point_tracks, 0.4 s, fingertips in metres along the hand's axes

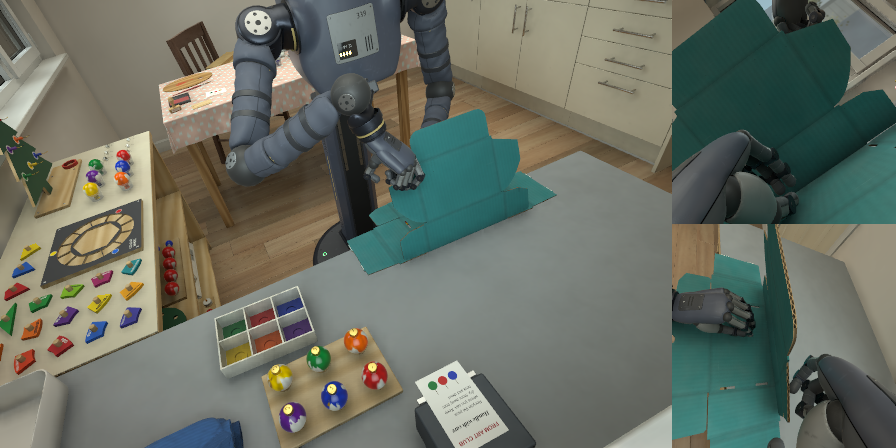R 119 -81 813, -6 70 71, 95 25 -16, 33, tips 15 14 109, 15 80 110, 6 43 75, -10 40 66, -21 39 60. L 299 -34 929, 30 92 -27, 0 28 96, 4, tips 15 -38 124, 21 -58 125, 4 -57 126, -13 -58 122, -28 -60 110. Base. Camera 1410, -17 -74 -65
0: (400.2, 137.6, 0.727)
1: (378.1, 182.6, 0.817)
2: (401.9, 188.3, 0.808)
3 thumb: (0.015, 0.014, 0.109)
4 index: (0.015, 0.080, 0.110)
5 middle: (0.006, 0.043, 0.075)
6 ring: (-0.010, 0.040, 0.066)
7 little: (-0.021, 0.039, 0.060)
10: (437.9, 166.4, 0.961)
11: (454.4, 210.6, 0.941)
12: (457.5, 207.5, 0.917)
13 thumb: (0.015, -0.038, 0.124)
14 index: (0.021, -0.058, 0.125)
15 middle: (0.004, -0.057, 0.126)
16 ring: (-0.013, -0.058, 0.122)
17 little: (-0.028, -0.060, 0.110)
base: (0.000, 0.000, 0.000)

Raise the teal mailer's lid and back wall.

0: (404.2, 155.1, 0.765)
1: (384.9, 202.8, 0.840)
2: (407.8, 201.7, 0.846)
4 index: (0.015, 0.079, 0.110)
5 middle: (0.006, 0.043, 0.074)
6 ring: (-0.010, 0.040, 0.067)
7 little: (-0.021, 0.039, 0.059)
10: (437.8, 169.6, 0.969)
11: (451.9, 215.6, 0.968)
12: (459.2, 208.7, 0.910)
13 thumb: (0.013, -0.004, 0.126)
